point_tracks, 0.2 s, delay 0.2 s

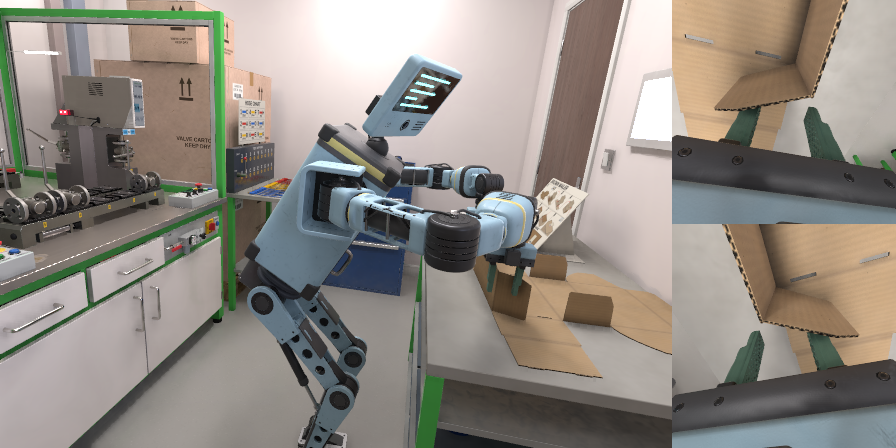R 422 164 1012, -7 96 26, 98 12 -17, 49. L 494 68 1372, -6 96 27, -98 -11 17, 50. Base. Camera 485, 6 -96 -26
0: (510.2, 242.6, 0.980)
1: (487.0, 285.3, 1.018)
2: (515.5, 289.4, 1.006)
10: (483.9, 208.8, 1.341)
11: (467.7, 241.4, 1.378)
12: (488.7, 243.8, 1.367)
base: (0.000, 0.000, 0.000)

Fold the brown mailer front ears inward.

0: (509.5, 238.1, 1.019)
1: (485.2, 279.2, 1.057)
2: (517.1, 283.6, 1.044)
10: (488.3, 211.8, 1.300)
11: (469.8, 245.2, 1.338)
12: (494.9, 248.1, 1.325)
